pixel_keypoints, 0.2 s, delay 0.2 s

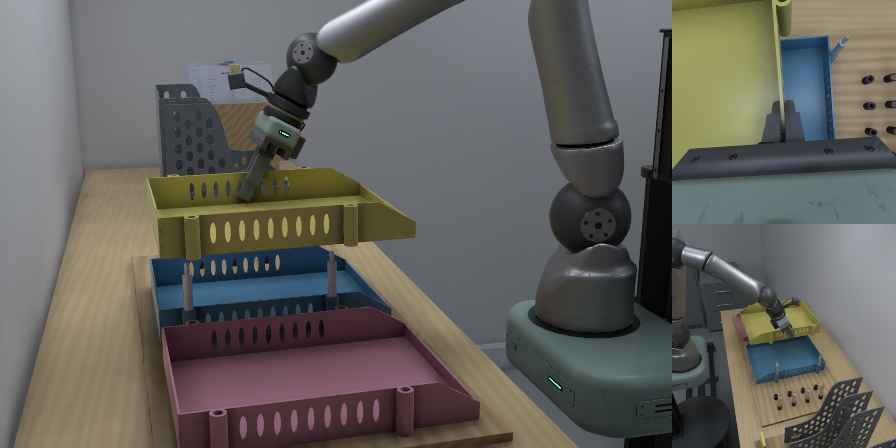R -138 -50 1320, -46 88 10, -26 -24 94, 3. Camera 468, -1 -97 -25

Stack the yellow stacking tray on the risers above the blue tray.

R435351559403451561401449557
